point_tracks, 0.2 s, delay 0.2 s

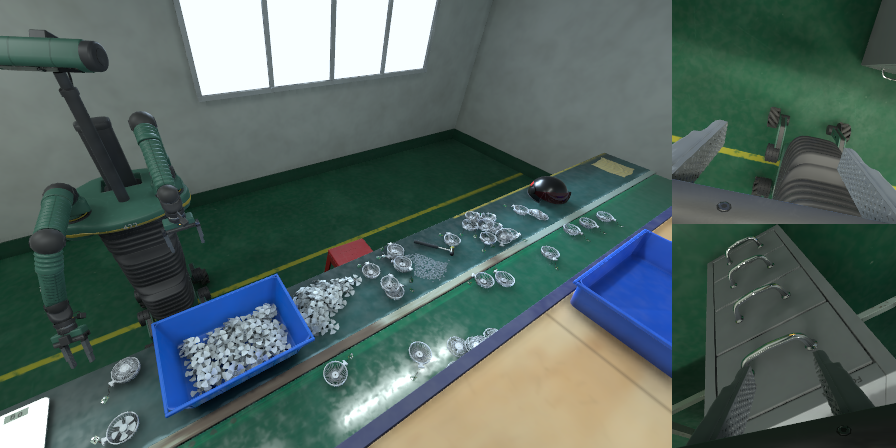R -1052 572 1249, 27 95 16, 94 -30 19, 58. L -642 87 1301, -4 76 64, -85 32 -42, 110. Base. Camera 1432, 4 -77 -64
0: (69.8, 334.9, 1.229)
1: (71.3, 364.3, 1.241)
2: (91.9, 357.1, 1.256)
10: (178.3, 222.0, 1.223)
11: (170.3, 248.5, 1.273)
12: (202.1, 238.1, 1.328)
base: (0.000, 0.000, 0.000)

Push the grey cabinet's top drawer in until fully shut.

0: (68.4, 329.5, 1.233)
1: (63.1, 360.8, 1.243)
2: (97.3, 349.2, 1.267)
10: (178.4, 222.0, 1.223)
11: (170.3, 248.5, 1.273)
12: (202.1, 238.2, 1.328)
